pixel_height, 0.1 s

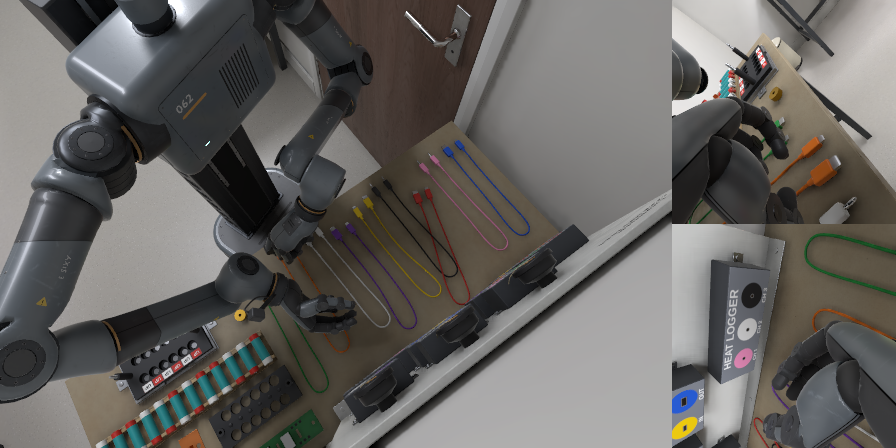R -38 801 93, 100 1 5, 2 86 -51, 24, tips 16 27 123, 25 67 124, 6 67 124, -13 40 67. L -165 871 244, 4 98 -21, 83 9 56, 15, tips 17 -24 108, 26 -68 109, 6 -44 75, -13 -40 67. Base. Camera 911, -7 94 33, 100 8 0

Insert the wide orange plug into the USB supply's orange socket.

R347311110500500500501t500500500i500500500m500500500r500500500 L292247038500498500501t500501500i500500500m500500500r500500500 B500500500
